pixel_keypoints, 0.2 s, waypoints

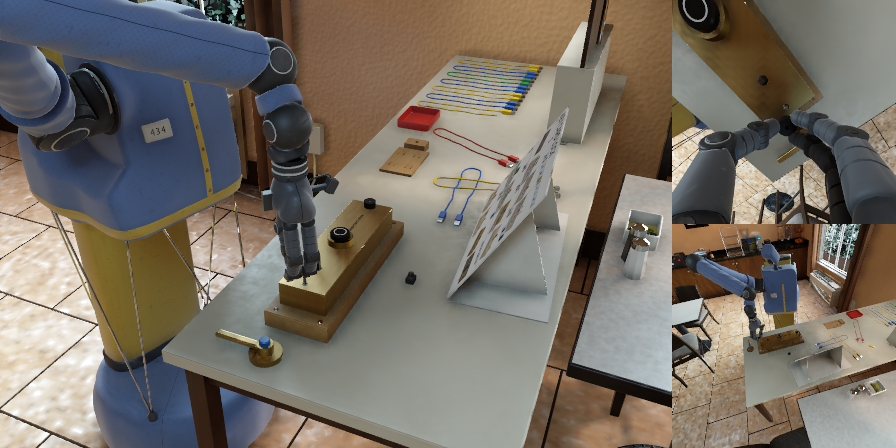R -74 71 1195, 1 86 52, 37 48 -80, 12, tips 0 -17 176, 15 18 178, -15 17 178. Base. Camera 816, -1 -85 -52

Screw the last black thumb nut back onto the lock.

R459471504460554500463563508t500514494i500490496m500490496 B500500500
